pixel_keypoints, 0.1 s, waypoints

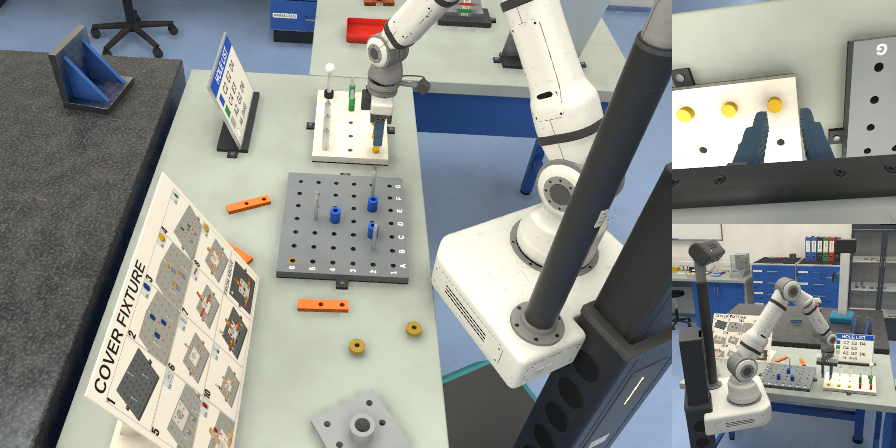R 97 -205 1484, -4 72 70, -5 69 -72, 31. Base. Camera 1816, 4 -71 -70

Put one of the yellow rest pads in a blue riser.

R544314519540368518539388519 B501500500
